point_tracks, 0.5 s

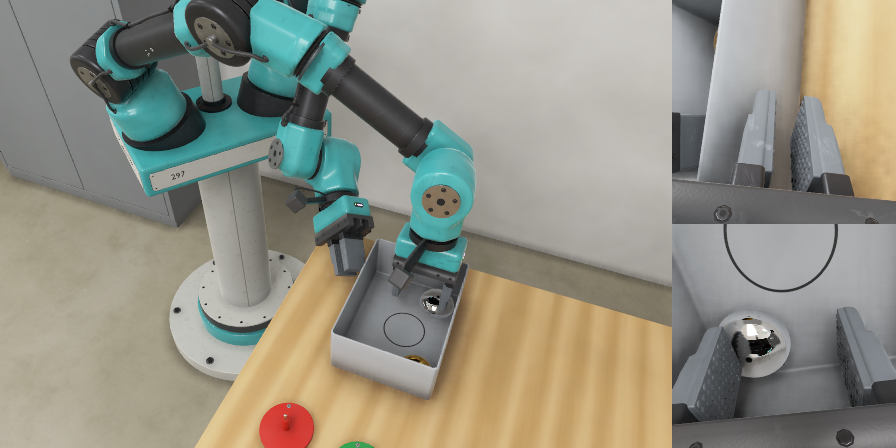R 134 104 834, -7 82 57, -92 -27 27, 63. L 22 68 856, 15 92 -36, -57 38 73, 14. Camera 684, 1 -73 -69
0: (434.0, 227.1, 0.765)
1: (446.8, 297.7, 0.823)
2: (395.3, 281.6, 0.846)
10: (337.0, 197.5, 0.899)
11: (342.4, 268.6, 0.869)
12: (355.0, 261.7, 0.844)

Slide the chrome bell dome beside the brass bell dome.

0: (418.5, 237.6, 0.751)
1: (431.9, 308.8, 0.808)
2: (380.0, 291.8, 0.831)
10: (338.0, 197.9, 0.899)
11: (343.4, 269.1, 0.868)
12: (356.0, 262.2, 0.843)
